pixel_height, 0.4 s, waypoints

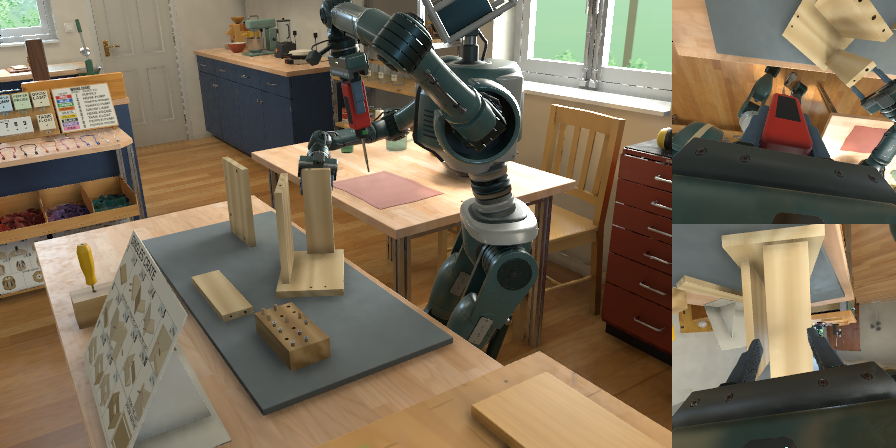R -83 543 1626, -5 41 -91, 99 15 1, 63. L 31 274 1415, 15 99 4, -38 2 93, 42. Base. Camera 737, -2 37 93, 100 5 0

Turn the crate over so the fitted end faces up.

R308199171495485556475 L355105464500500500490 B500500500
